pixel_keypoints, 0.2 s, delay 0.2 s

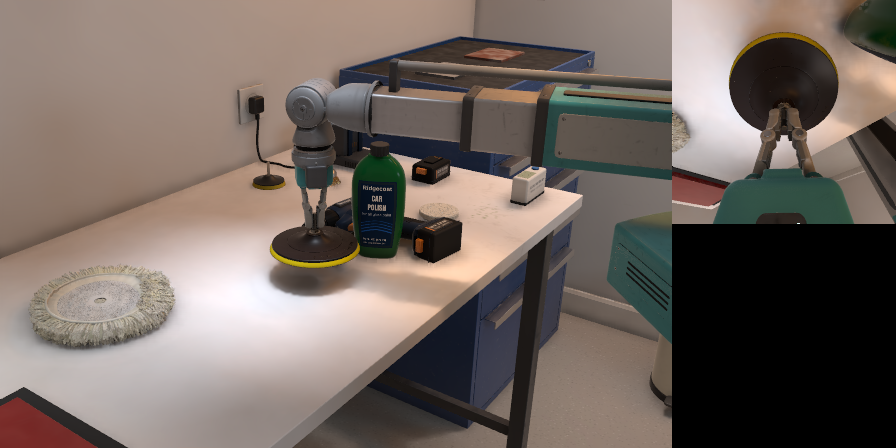R -35 -7 1243, 0 92 39, 99 -6 13, 5. Camera 1388, 0 -92 -39

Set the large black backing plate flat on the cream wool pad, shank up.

R477386499472491500483490499
